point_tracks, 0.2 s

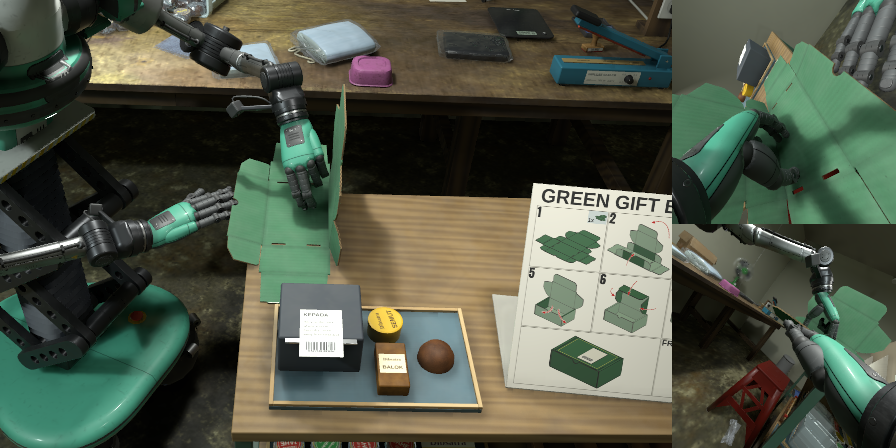R -253 21 1341, 48 38 79, 67 -75 -5, 27, tips 56 104 74, 27 142 99, 5 150 106, -17 142 100, -40 122 85. L -55 -59 1320, 28 75 60, -6 -61 79, 49, tips 15 -15 124, 23 -78 125, 6 -79 125, -10 -40 66, -22 -39 60. Base. Camera 1639, 6 -77 -64
0: (162.8, 209.3, 1.245)
1: (196.6, 242.7, 1.342)
2: (212.6, 224.6, 1.339)
3: (0.056, 0.104, 0.074)
4: (0.027, 0.142, 0.099)
5: (0.005, 0.150, 0.106)
6: (-0.017, 0.142, 0.100)
7: (-0.040, 0.122, 0.085)
10: (286.1, 140.5, 1.248)
11: (305.8, 181.9, 1.347)
12: (306.9, 202.7, 1.292)
13: (0.015, -0.015, 0.124)
14: (0.023, -0.078, 0.125)
15: (0.006, -0.079, 0.125)
16: (-0.010, -0.040, 0.066)
17: (-0.022, -0.039, 0.060)
base: (0.000, 0.000, 0.000)

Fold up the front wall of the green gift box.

0: (165.6, 202.2, 1.236)
1: (198.5, 237.6, 1.332)
2: (215.5, 218.9, 1.330)
4: (0.027, 0.144, 0.095)
5: (0.004, 0.154, 0.102)
6: (-0.018, 0.145, 0.097)
7: (-0.039, 0.122, 0.086)
10: (287.0, 148.9, 1.257)
11: (305.9, 187.1, 1.361)
12: (307.0, 211.2, 1.302)
13: (0.015, -0.013, 0.124)
14: (0.027, -0.090, 0.126)
16: (-0.010, -0.040, 0.067)
17: (-0.021, -0.039, 0.059)
